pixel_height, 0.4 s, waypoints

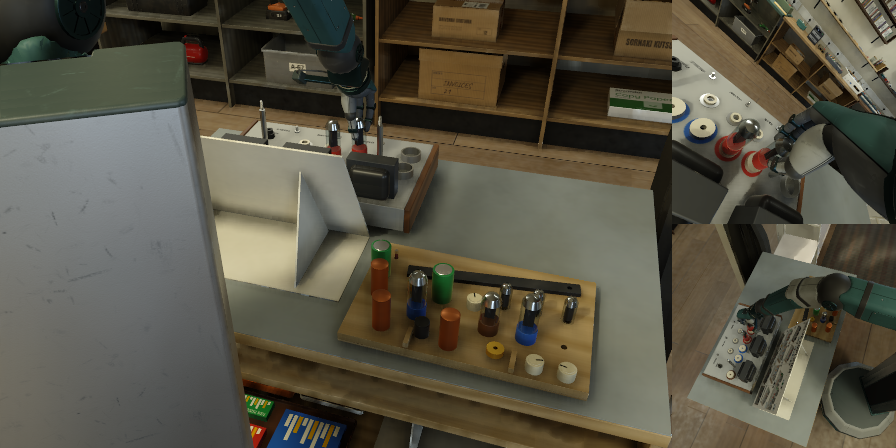R 27 613 1168, 0 100 1, 40 -1 92, 22, tips 15 28 124, 24 66 125, 6 65 124. Base. Camera 767, -2 59 81, 100 3 0

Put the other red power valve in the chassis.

R358136137499500500483t504537483i497480493m499483494 B500500499
